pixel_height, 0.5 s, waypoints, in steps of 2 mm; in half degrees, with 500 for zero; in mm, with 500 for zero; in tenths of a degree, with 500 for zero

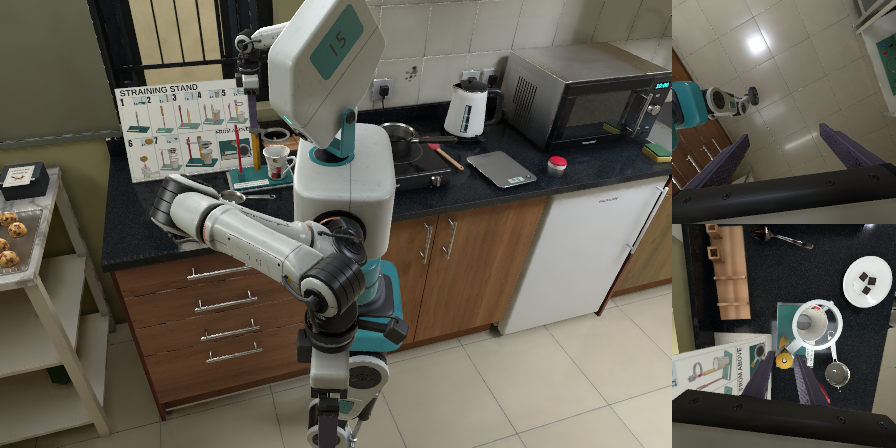R -253 744 1495, 0 100 0, 19 0 -98, 37. L 9 678 417, 0 100 0, -2 0 -100, 128. Base. Camera 1850, 2 62 79, 100 -3 0

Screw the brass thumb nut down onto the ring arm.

R252119553500465500503 L328404586 B500500500
